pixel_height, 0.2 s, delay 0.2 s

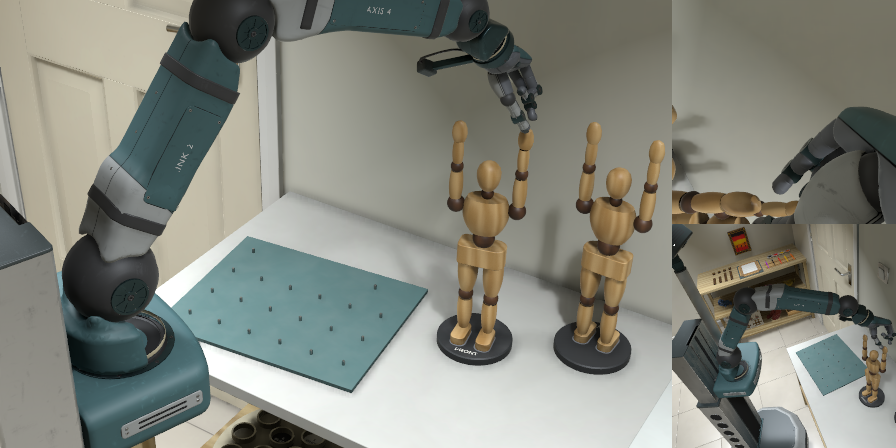R 287 761 1487, 39 90 -19, 43 0 90, 12, tips 15 27 125, 16 66 125, 7 43 75. Camera 1194, 0 54 84, 100 0 0

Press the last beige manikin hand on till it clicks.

R525131408498496496501t499499500i500500500m500500500
